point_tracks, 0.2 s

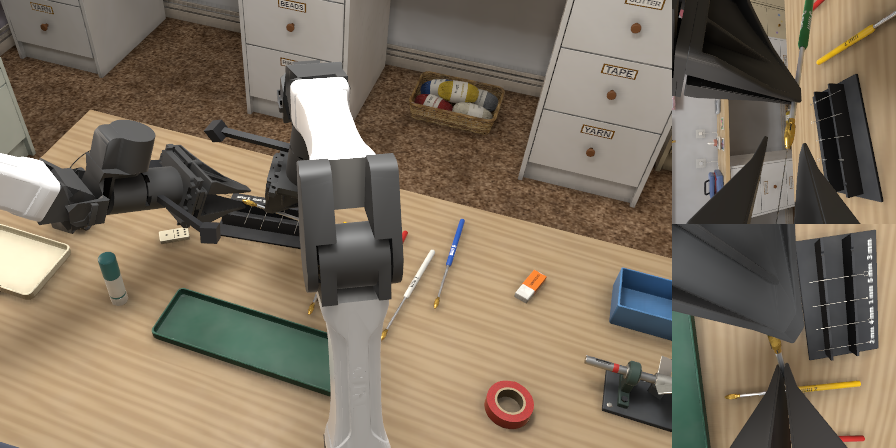R -96 -26 1021, -15 59 79, 15 -78 61, 3. L -140 -38 1022, 70 -13 71, -35 80 48, 26. Camera 1642, 2 -70 -71
0: (276.0, 149.7, 0.926)
1: (267.6, 211.0, 1.014)
2: (270.9, 199.1, 1.028)
10: (168.0, 205.7, 0.937)
11: (234.6, 209.6, 1.033)
12: (243.4, 183.7, 1.010)

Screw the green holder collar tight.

0: (276.0, 149.7, 0.926)
1: (267.9, 210.3, 1.015)
2: (270.8, 199.9, 1.027)
10: (164.1, 192.5, 0.953)
11: (238.0, 210.1, 1.033)
12: (246.9, 183.4, 1.012)
